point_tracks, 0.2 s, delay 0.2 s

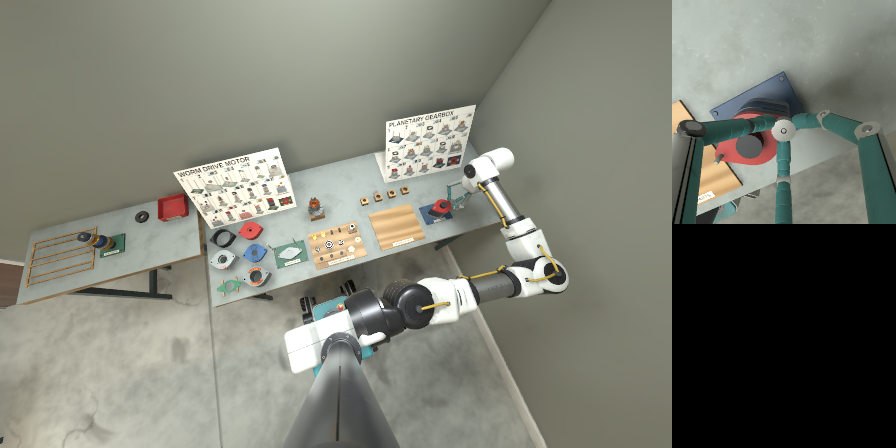R 529 -101 1011, 1 36 93, 75 61 -24, 20, tips 0 -16 199, 14 8 199, -14 8 199. Base. Camera 1012, -1 -36 -93
0: (466.6, 187.2, 0.899)
1: (448.4, 198.1, 1.016)
2: (456.1, 203.2, 1.006)
3: (0.000, -0.016, 0.199)
4: (0.014, 0.008, 0.199)
5: (-0.014, 0.008, 0.199)
base: (0.000, 0.000, 0.000)

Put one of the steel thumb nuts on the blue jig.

0: (467.0, 186.8, 0.895)
1: (447.8, 200.8, 1.006)
2: (457.2, 200.0, 1.008)
3: (0.000, -0.018, 0.199)
4: (0.016, 0.008, 0.200)
5: (-0.016, 0.009, 0.199)
